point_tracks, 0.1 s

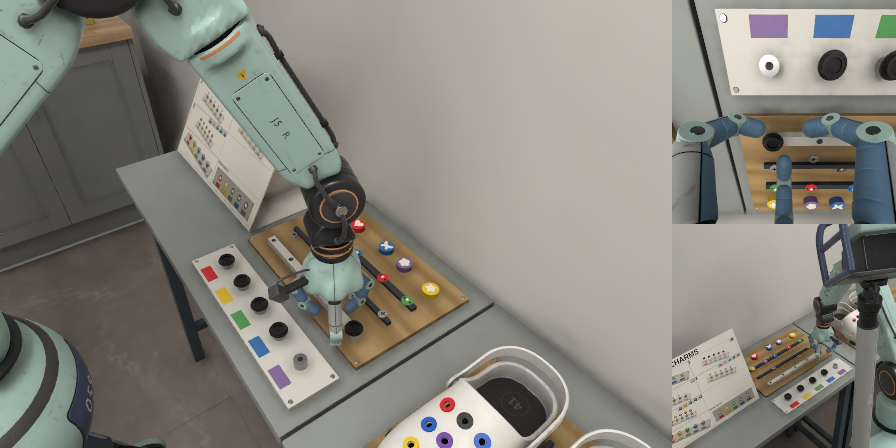R -5 152 765, 1 78 63, -8 -63 78, 45, tips 0 -31 133, 26 15 133, -27 15 132. Base. Camera 640, -2 -78 -63
0: (331.2, 264.1, 0.690)
1: (333.6, 335.3, 0.740)
2: (330.7, 303.4, 0.791)
3: (0.000, -0.031, 0.133)
4: (0.026, 0.015, 0.133)
5: (-0.027, 0.015, 0.132)
base: (0.000, 0.000, 0.000)

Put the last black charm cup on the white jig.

0: (348.1, 264.8, 0.691)
1: (349.8, 335.9, 0.741)
2: (345.8, 303.9, 0.792)
3: (0.000, -0.030, 0.132)
4: (0.027, 0.015, 0.133)
5: (-0.026, 0.015, 0.132)
